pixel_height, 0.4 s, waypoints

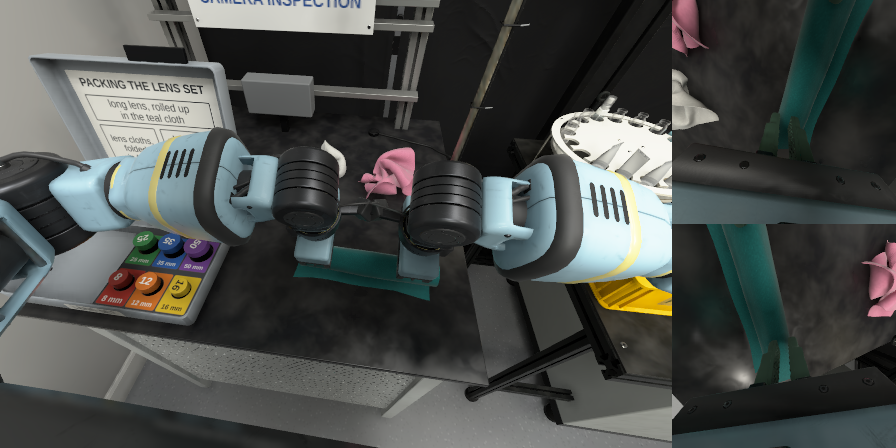R 118 405 268, 3 95 32, 15 -32 93, 14. L -18 405 292, 6 94 33, -14 33 -93, 13. Base. Head 8 50. Camera 458, 0 77 64, 100 0 0

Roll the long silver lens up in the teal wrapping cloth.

R403263048 L324250048 B500500500
